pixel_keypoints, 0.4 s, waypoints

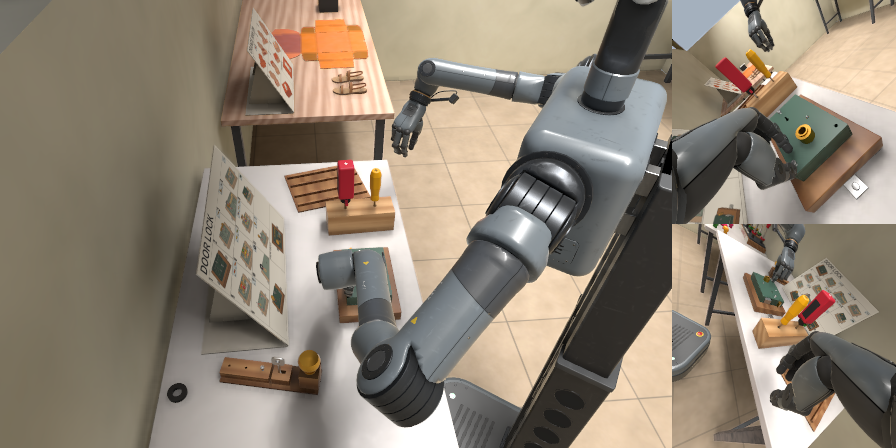R 214 -227 1493, -1 73 69, -68 50 -54, 24, tips 17 26 124, 25 67 125, 6 67 125, -13 40 67. L 33 148 1188, 2 68 73, -11 73 -68, 6, tips 17 -30 124, 25 -62 125, 6 -43 75, -13 -41 66. Base. Camera 1005, -1 -73 -69

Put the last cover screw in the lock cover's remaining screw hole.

R574334500575381502564392498t500499500i500500500r500500500 L510527472510585472511569476t500501500i500499500m500500500r500500500 B500500500
